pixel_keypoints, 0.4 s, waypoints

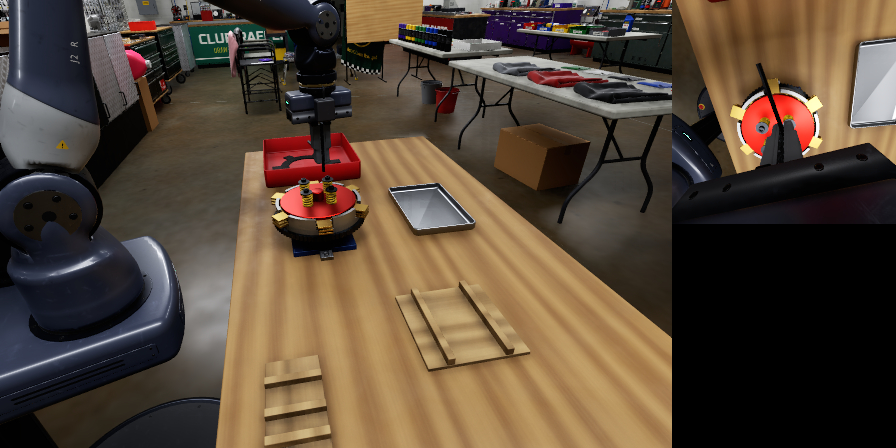R -28 -131 726, 4 86 51, 94 -20 27, 4. Base. Camera 1228, -4 -86 -51

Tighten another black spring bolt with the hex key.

R481300505481399504489396505 B500500500
